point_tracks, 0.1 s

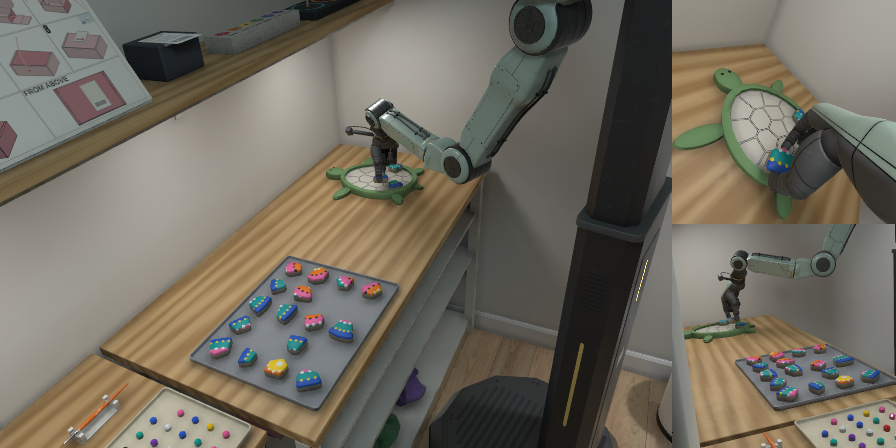R 150 -165 1761, 4 91 40, 26 -40 88, 26, tips 19 25 148, 20 86 150, 8 54 76, -13 51 67. Base. Camera 893, -9 -84 -53
0: (380.0, 138.2, 1.713)
1: (378.8, 175.7, 1.741)
2: (381.3, 171.4, 1.782)
3: (0.019, 0.025, 0.148)
4: (0.020, 0.086, 0.150)
5: (0.008, 0.054, 0.076)
6: (-0.013, 0.051, 0.067)
base: (0.000, 0.000, 0.000)

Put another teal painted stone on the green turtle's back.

0: (380.9, 137.4, 1.721)
1: (379.7, 174.0, 1.756)
2: (381.8, 171.1, 1.783)
3: (0.020, 0.039, 0.145)
4: (0.022, 0.072, 0.147)
5: (0.008, 0.053, 0.076)
